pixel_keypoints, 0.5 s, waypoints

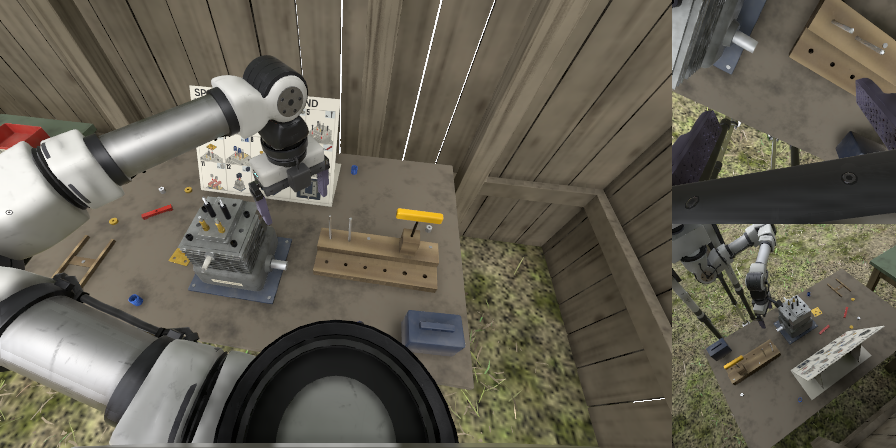R -76 -40 556, 0 59 81, 83 -46 33, 110. Base. Head 0 54. Camera 694, 0 -59 -81

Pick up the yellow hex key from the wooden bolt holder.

R575400586531468611595469532 B500500500
